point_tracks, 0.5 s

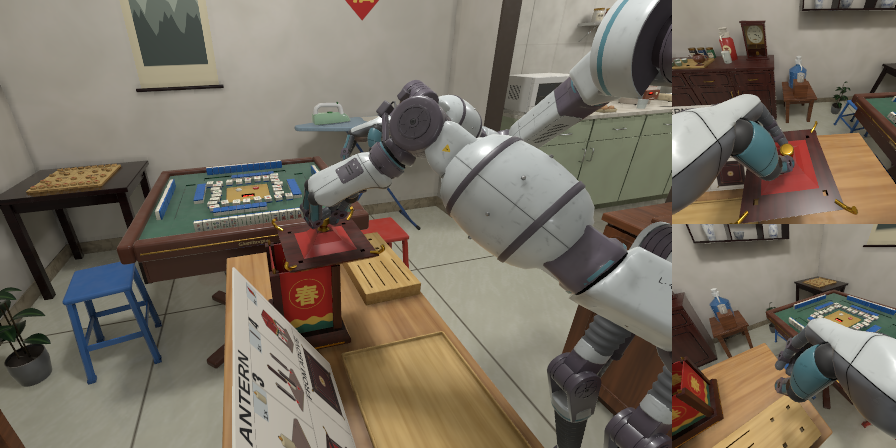R 55 -154 997, -28 96 -4, -84 -22 50, 14, tips 21 41 153, 34 75 155, 9 76 154. L -23 -8 688, -19 58 79, 90 -22 38, 9, tips 22 -38 153, 24 -77 155, 9 -56 78. Camera 576, -3 -90 -44
0: (366.7, 127.1, 1.002)
1: (360.0, 168.7, 0.988)
2: (349.6, 166.9, 1.005)
3: (0.021, 0.041, 0.153)
4: (0.034, 0.075, 0.155)
5: (0.009, 0.076, 0.154)
10: (335.2, 176.1, 0.593)
11: (330.0, 217.3, 0.693)
12: (316.5, 220.5, 0.683)
13: (0.022, -0.038, 0.153)
14: (0.024, -0.077, 0.155)
15: (0.009, -0.056, 0.078)

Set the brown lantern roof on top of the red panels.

0: (366.9, 127.0, 1.001)
1: (360.2, 168.6, 0.987)
2: (349.7, 166.8, 1.004)
10: (307.1, 175.4, 0.611)
11: (303.0, 215.8, 0.710)
12: (293.6, 217.9, 0.702)
13: (0.025, -0.054, 0.149)
14: (0.026, -0.061, 0.150)
